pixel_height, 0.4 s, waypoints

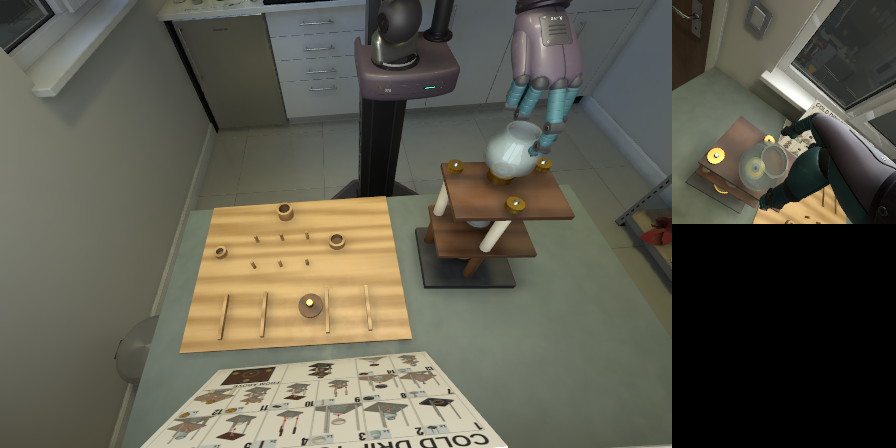R 265 289 376, 1 100 0, 5 0 -100, 90, tips 15 -7 124, 23 97 127, 6 100 125, -10 40 66, -21 39 59. Base. Camera 662, -4 82 58, 100 5 0

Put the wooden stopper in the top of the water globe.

R526108399500500500468t500520500i501487499m500479500r500500500l500501499 B500500500
